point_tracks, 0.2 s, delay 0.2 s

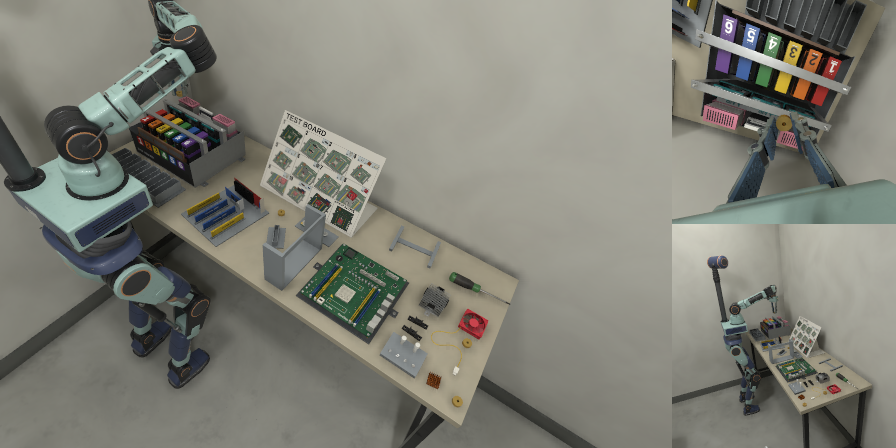R -581 -498 1409, -11 68 72, -99 -7 -8, 25. Base. Camera 1009, 11 -67 -73
0: (171.5, 56.2, 1.323)
1: (184.2, 89.2, 1.411)
2: (171.8, 88.0, 1.408)
base: (0.000, 0.000, 0.000)

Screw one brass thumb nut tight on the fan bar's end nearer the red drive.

0: (156.1, 54.3, 1.376)
1: (168.4, 85.6, 1.467)
2: (158.3, 85.4, 1.460)
